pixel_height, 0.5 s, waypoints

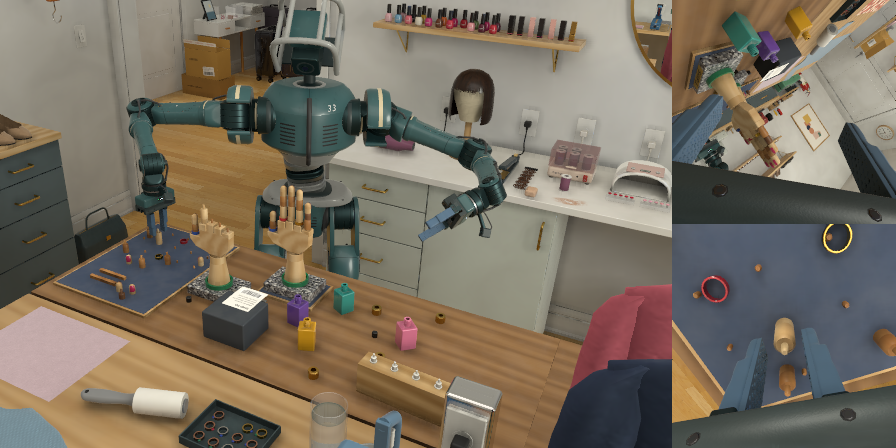R -503 900 1736, 0 100 0, -59 0 -81, 31. L 259 748 1482, -84 38 -40, 3 -70 -72, 100. Base. Camera 960, 1 45 89, 100 -3 0

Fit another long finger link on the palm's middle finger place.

R158234039500501499500 L427229212 B500500500
